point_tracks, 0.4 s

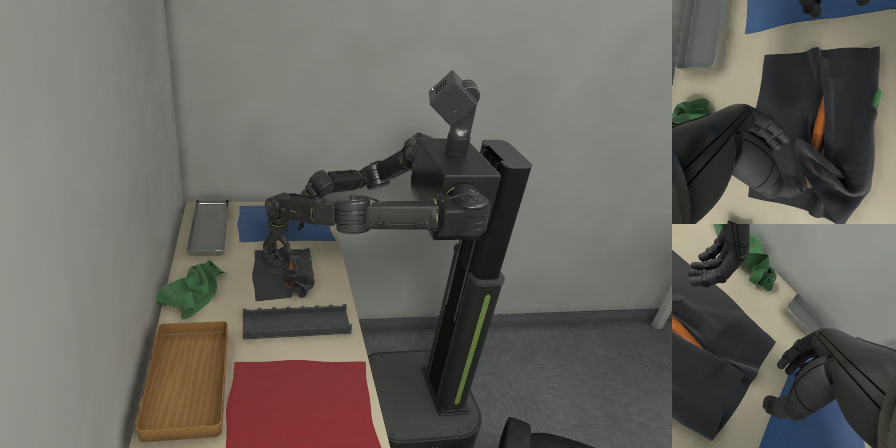R -155 15 1822, -8 85 53, -99 1 -16, 35, tips 13 16 104, 17 63 105, 4 64 105, -10 64 102, -23 66 92. L -170 112 1673, 38 91 19, 72 -16 -68, 42, tips 13 -12 104, 17 -67 105, 3 -66 106, -10 -67 103, -23 -69 92. Base. Camera 1069, 7 -85 -52
0: (293.1, 197.9, 1.759)
1: (299.6, 227.0, 1.827)
2: (284.2, 227.2, 1.818)
3: (0.013, 0.016, 0.104)
4: (0.017, 0.063, 0.105)
5: (0.004, 0.064, 0.105)
6: (-0.010, 0.064, 0.102)
7: (-0.023, 0.066, 0.092)
10: (268.8, 223.8, 1.651)
11: (289.6, 255.8, 1.652)
12: (277.3, 257.9, 1.694)
13: (0.013, -0.012, 0.104)
14: (0.017, -0.067, 0.105)
15: (0.003, -0.066, 0.106)
16: (-0.010, -0.067, 0.103)
17: (-0.023, -0.069, 0.092)
base: (0.000, 0.000, 0.000)

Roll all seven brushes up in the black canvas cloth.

0: (293.1, 198.0, 1.759)
1: (299.7, 227.1, 1.827)
2: (284.2, 227.3, 1.818)
3: (0.013, 0.015, 0.104)
7: (-0.023, 0.067, 0.092)
10: (267.9, 231.2, 1.683)
11: (288.6, 262.3, 1.681)
12: (277.0, 264.7, 1.724)
13: (0.013, -0.012, 0.105)
15: (0.003, -0.067, 0.105)
16: (-0.010, -0.068, 0.103)
17: (-0.023, -0.070, 0.092)
